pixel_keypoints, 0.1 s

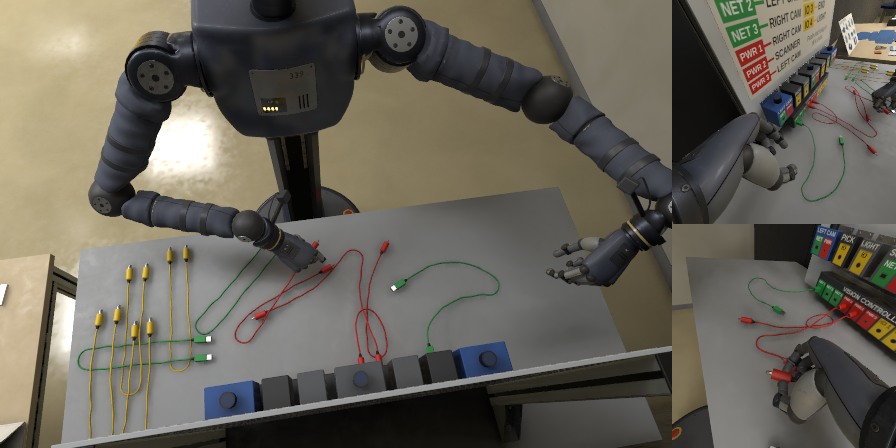R -60 69 1133, 26 8 96, 77 59 -26, 3, tips 18 33 106, 18 59 108, 6 44 64, -10 41 57, -21 41 52. L 442 77 858, -42 15 90, 49 -79 36, 15, tips 15 -25 124, 15 -68 125, 7 -43 74, -10 -40 66, -22 -39 60. Base. Camera 1108, 1 -41 -91

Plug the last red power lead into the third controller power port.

R461536497475535496479540498t500505498i501494498m500501500r499501499l500500500 L777549500720547499715565501t500501500i500500500m500500500r500500500l500500500
